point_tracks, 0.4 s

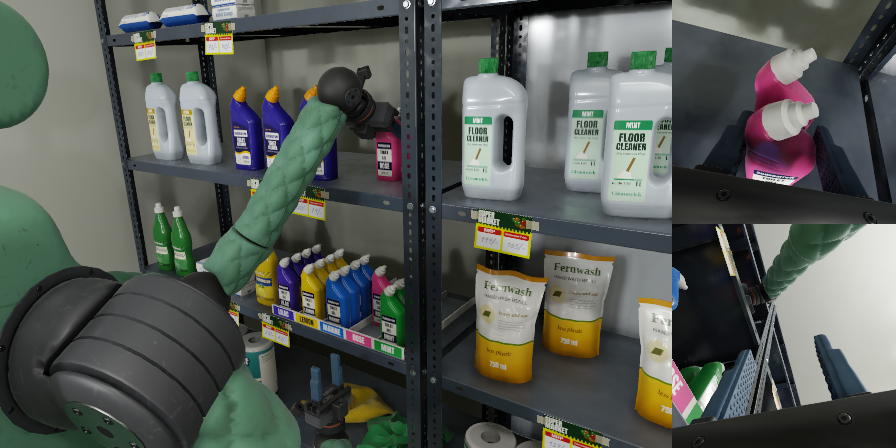R -22 310 1203, -6 -95 -29, -63 26 -73, 55. L 123 -196 1232, 56 31 77, 77 15 -62, 55. Base. Camera 642, -6 -96 -29
0: (328.0, 412.1, 1.238)
1: (335.6, 357.5, 1.230)
2: (313.3, 372.9, 1.175)
10: (362.2, 110.2, 1.139)
11: (404.3, 135.9, 1.209)
12: (376.4, 134.3, 1.255)
base: (0.000, 0.000, 0.000)

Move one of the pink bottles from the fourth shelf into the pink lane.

0: (328.0, 412.1, 1.238)
1: (335.6, 357.5, 1.230)
2: (313.3, 372.9, 1.176)
10: (355.6, 107.3, 1.123)
11: (396.8, 133.5, 1.196)
12: (372.4, 132.2, 1.236)
